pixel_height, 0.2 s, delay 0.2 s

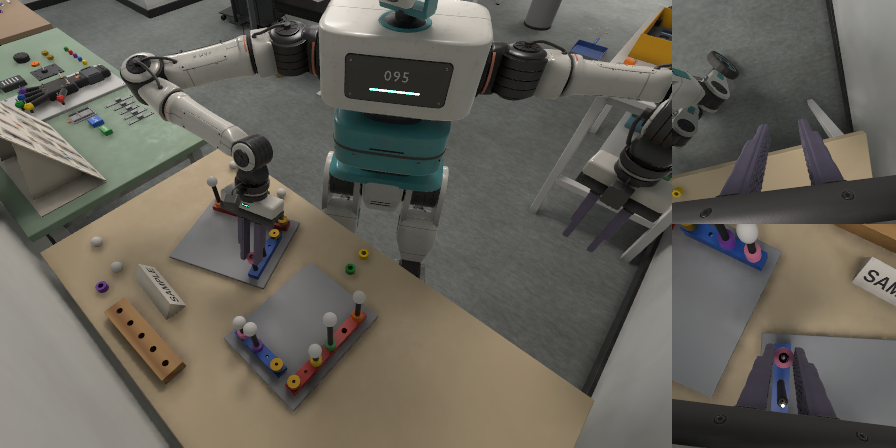R -195 720 495, -13 95 -27, -91 0 42, 24. L 477 576 442, 0 100 0, 66 0 -75, 37. Base. Camera 804, 0 77 63, 100 0 0

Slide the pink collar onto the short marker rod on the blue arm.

R253263049500500500496 L581236227 B500500500
